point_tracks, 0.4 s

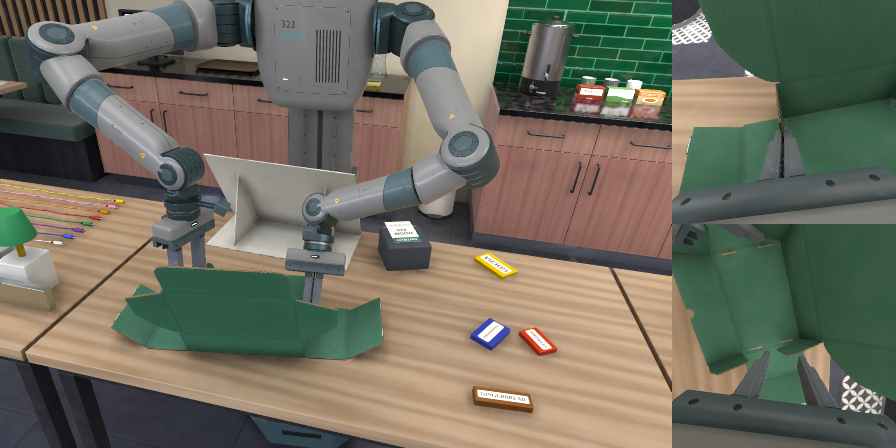R -306 133 977, -6 91 41, -40 35 -85, 50. L -59 224 1010, -11 98 -16, -99 -10 6, 3. Base. Camera 724, 4 -87 -48
0: (184.6, 234.8, 0.928)
1: (199.6, 278.8, 1.007)
2: (177.5, 294.5, 0.948)
10: (313.9, 271.0, 1.029)
11: (302.4, 325.7, 1.010)
12: (312.9, 326.9, 1.009)
base: (0.000, 0.000, 0.000)

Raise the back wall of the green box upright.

0: (182.1, 239.4, 0.919)
1: (191.6, 284.9, 0.994)
2: (180.4, 301.8, 0.929)
10: (314.0, 274.2, 1.029)
11: (302.7, 328.7, 1.016)
12: (313.9, 329.9, 1.015)
